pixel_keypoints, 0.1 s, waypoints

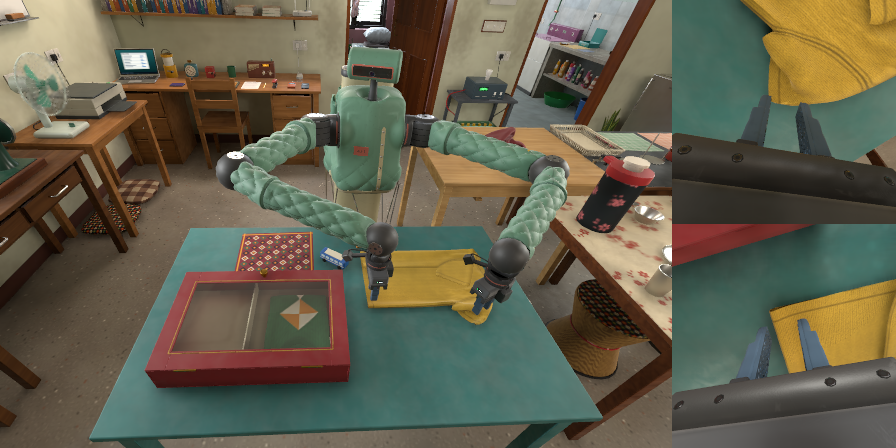R 111 201 946, -2 78 63, -4 -63 78, 31. L 420 240 913, -3 78 63, 87 -28 39, 30. Base. Camera 813, 3 -78 -63

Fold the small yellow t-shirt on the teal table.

R540558501537610501535589501 L658582501649618500637628500 B500500500
